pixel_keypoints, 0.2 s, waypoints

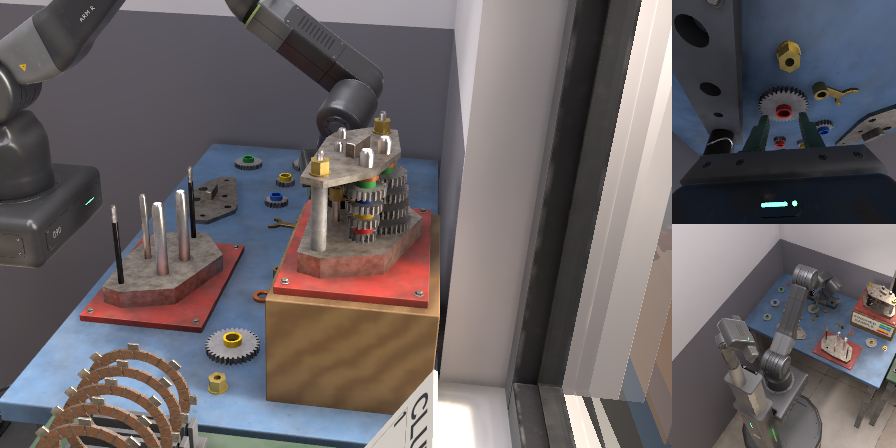R -17 -41 1300, -14 56 81, -97 7 -22, 42. Base. Camera 566, 3 -90 -44

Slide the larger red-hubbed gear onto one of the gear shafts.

R498405504 B500500500
